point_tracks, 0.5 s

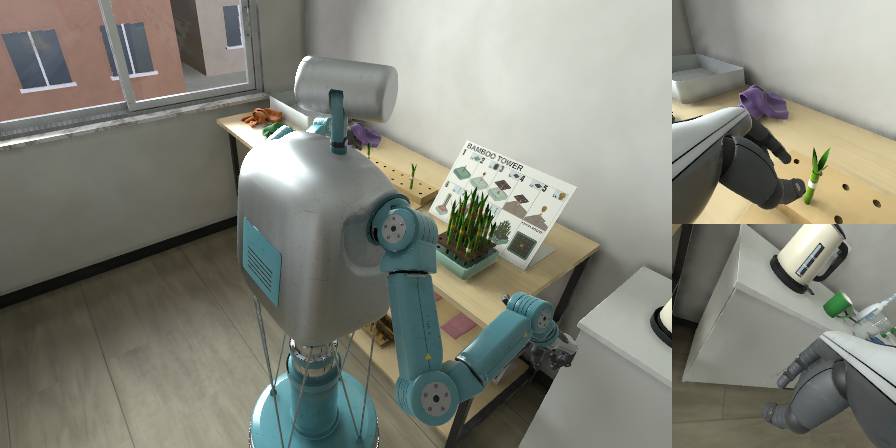R 495 333 977, -2 82 57, 100 0 4, 13, tips 15 27 124, 15 67 125, 7 44 74. L 98 -335 1778, 69 59 42, 2 56 -83, 12, tips 15 -27 124, 15 -67 125, 6 -43 74. Base. Camera 879, 2 -82 -57
0: (562.5, 329.9, 0.909)
1: (538.5, 364.5, 0.976)
2: (552.2, 364.4, 0.977)
3: (0.015, 0.027, 0.124)
4: (0.015, 0.067, 0.125)
5: (0.007, 0.044, 0.074)
10: (338.8, 125.4, 1.728)
11: (358.2, 146.4, 1.765)
12: (357.7, 143.3, 1.791)
13: (0.015, -0.027, 0.124)
14: (0.015, -0.067, 0.125)
15: (0.006, -0.043, 0.074)
base: (0.000, 0.000, 0.000)

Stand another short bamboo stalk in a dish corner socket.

0: (562.5, 329.9, 0.909)
1: (538.4, 364.5, 0.976)
2: (552.2, 364.4, 0.977)
5: (0.006, 0.044, 0.073)
10: (341.1, 128.0, 1.733)
11: (360.5, 148.6, 1.772)
12: (359.9, 145.4, 1.798)
13: (0.016, -0.028, 0.124)
14: (0.015, -0.066, 0.125)
